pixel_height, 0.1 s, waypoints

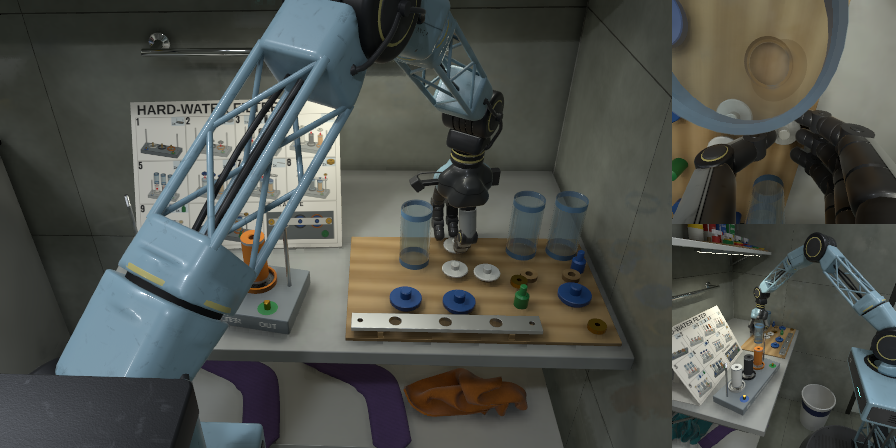R 218 738 987, 0 100 4, -10 -4 99, 25, tips 0 -22 175, 30 20 177, 0 26 178, -30 20 177. Base. Camera 780, -2 58 82, 100 3 0

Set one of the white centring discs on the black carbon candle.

R459206112500500500485t500504499i500501500m500495499r500500500 B500500500
